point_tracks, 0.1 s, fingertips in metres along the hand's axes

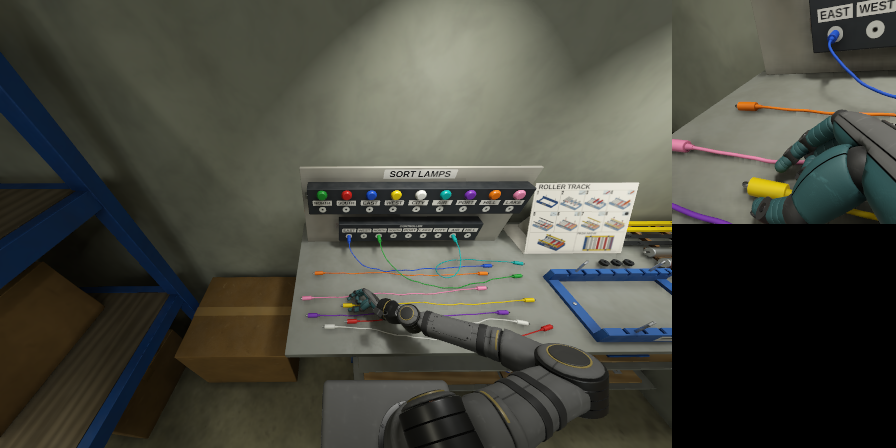R 50 277 778, -81 46 37, -3 -66 75, 16, tips 13 19 105, 13 60 105, 6 36 62. Base. Head 0 42. Camera 742, 0 -75 -66
0: (380.0, 290.8, 0.734)
1: (349.8, 307.7, 0.764)
2: (349.0, 298.0, 0.791)
3 thumb: (0.013, 0.019, 0.105)
4 index: (0.013, 0.060, 0.105)
5 middle: (0.006, 0.036, 0.062)
base: (0.000, 0.000, 0.000)
head: (0.001, 0.725)

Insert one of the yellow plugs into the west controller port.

0: (377.8, 292.0, 0.741)
1: (348.1, 308.6, 0.772)
2: (347.3, 299.1, 0.799)
4 index: (0.012, 0.060, 0.105)
5 middle: (0.006, 0.036, 0.063)
